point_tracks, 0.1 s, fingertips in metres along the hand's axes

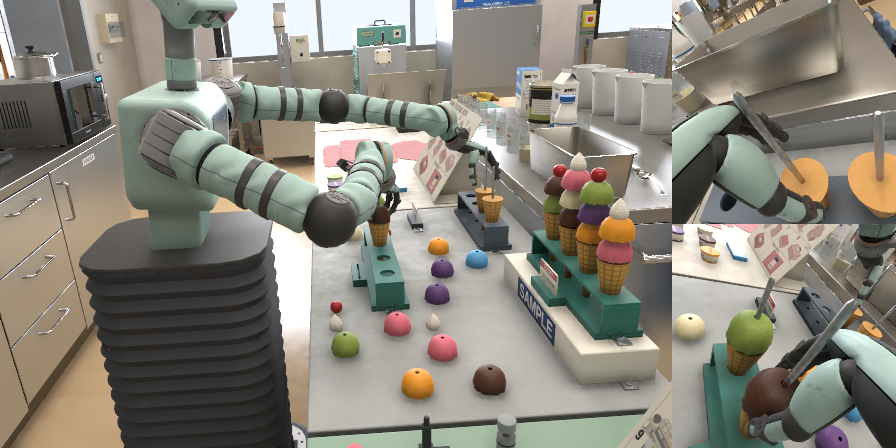R 103 -25 1335, -19 81 55, 69 -29 66, 46, tips 13 7 104, 18 64 105, 3 65 105. L 394 -120 1493, 24 97 5, -85 23 -47, 66, tips 13 0 105, 18 -78 106, 4 -79 105. Base. Camera 1398, -6 -93 -35
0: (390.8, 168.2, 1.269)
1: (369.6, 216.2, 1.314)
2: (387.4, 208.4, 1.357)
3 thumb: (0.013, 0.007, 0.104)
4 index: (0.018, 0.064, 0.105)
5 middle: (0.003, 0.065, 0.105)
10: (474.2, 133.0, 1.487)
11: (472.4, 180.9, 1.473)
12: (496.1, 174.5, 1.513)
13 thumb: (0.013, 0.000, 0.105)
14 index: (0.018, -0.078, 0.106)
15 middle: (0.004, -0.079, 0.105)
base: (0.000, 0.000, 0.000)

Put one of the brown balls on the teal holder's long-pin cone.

0: (390.6, 168.1, 1.268)
1: (369.3, 216.0, 1.314)
2: (387.7, 208.3, 1.356)
3 thumb: (0.013, 0.006, 0.104)
4 index: (0.018, 0.065, 0.105)
5 middle: (0.003, 0.066, 0.105)
10: (474.0, 142.0, 1.494)
11: (473.2, 189.4, 1.483)
12: (494.6, 183.3, 1.520)
13 thumb: (0.013, -0.003, 0.105)
14 index: (0.018, -0.075, 0.105)
15 middle: (0.004, -0.074, 0.105)
